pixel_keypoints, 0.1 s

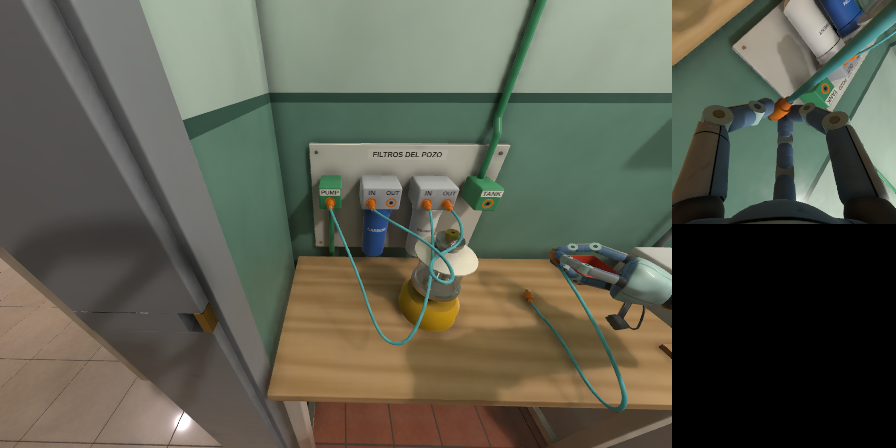R 518 74 515, -64 -35 68, -26 -73 -63, 10, tips 0 -20 146, 7 8 145, -7 6 146. Base. Camera 523, 0 -82 -57

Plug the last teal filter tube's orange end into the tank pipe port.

R814612524732568521736559535t500512494i498496498m502490496 B500500500
